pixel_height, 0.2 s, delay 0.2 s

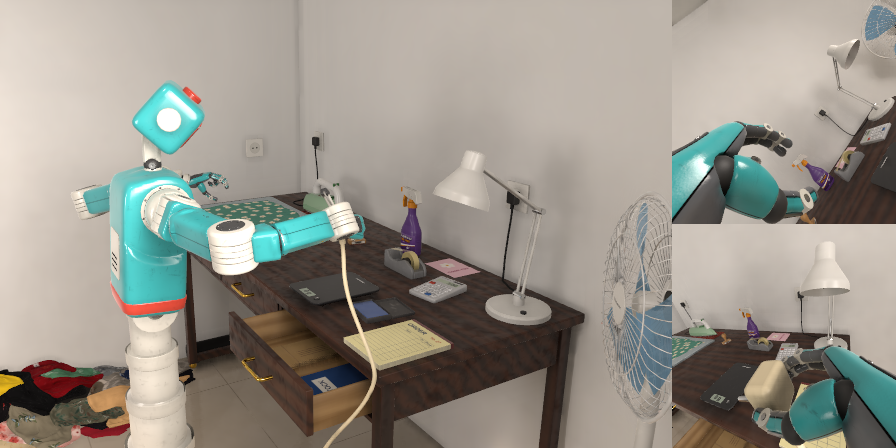R 11 378 1261, -44 47 77, 87 0 50, 31, tips 9 10 82, 16 51 83, 4 51 83, -6 28 37, -14 27 34. L -324 407 1709, 74 67 6, -67 74 -6, 37, tips 10 -8 82, 15 -54 83, 4 -54 83, -6 -27 44, -14 -26 39. Camera 832, 0 28 96, 100 0 0

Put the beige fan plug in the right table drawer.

R340244418500500500485t504526491i498487497m500487496r500500500l500500500 L220204389500500500501t500500500i500499500m500500500r499500500l500500500
